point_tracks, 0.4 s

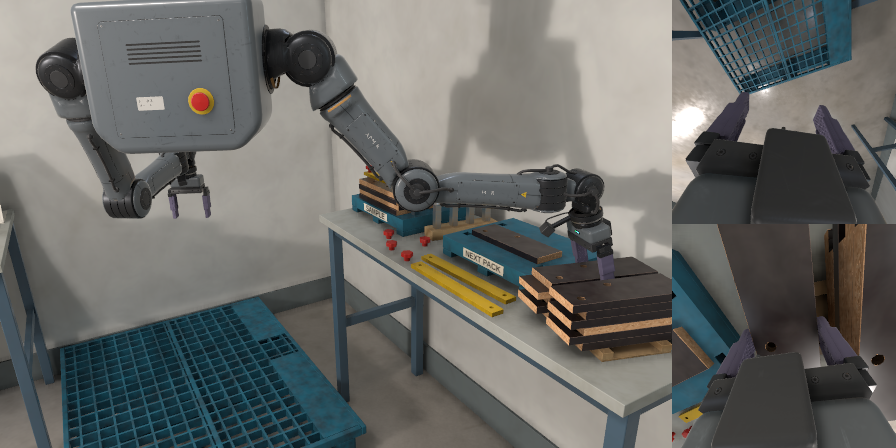R 592 104 1231, 30 88 35, 15 32 -93, 88. L -460 -33 1714, 5 94 34, 100 -3 -7, 94. Base. Camera 1501, -5 -94 -34
0: (586.1, 222.2, 1.188)
1: (579.8, 259.4, 1.281)
2: (607.9, 278.4, 1.181)
10: (185.5, 176.1, 1.674)
11: (208.3, 212.1, 1.710)
12: (173.4, 213.1, 1.718)
base: (0.000, 0.000, 0.000)

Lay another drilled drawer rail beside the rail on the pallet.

0: (584.0, 215.8, 1.189)
1: (579.4, 254.3, 1.277)
2: (604.1, 271.2, 1.185)
10: (185.6, 176.1, 1.674)
11: (208.4, 212.1, 1.710)
12: (173.4, 213.1, 1.718)
